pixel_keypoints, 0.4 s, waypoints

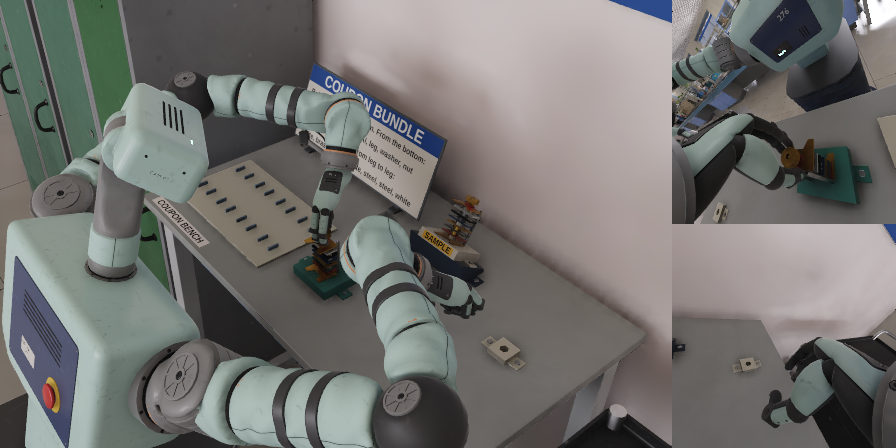R 161 126 1115, 8 51 86, 98 13 -17, 21, tips 14 16 91, 14 63 92, 5 37 62. L -20 13 1349, 0 79 62, 25 -60 76, 30, tips 13 -18 105, 20 -60 105, 6 -61 106. Base. Camera 937, 0 -79 -61

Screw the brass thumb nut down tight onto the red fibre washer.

R613571500594624500625631500t500500500i500499500m500500500 L488425500479498498496522500t500500500i500500500m500500500 B500500500
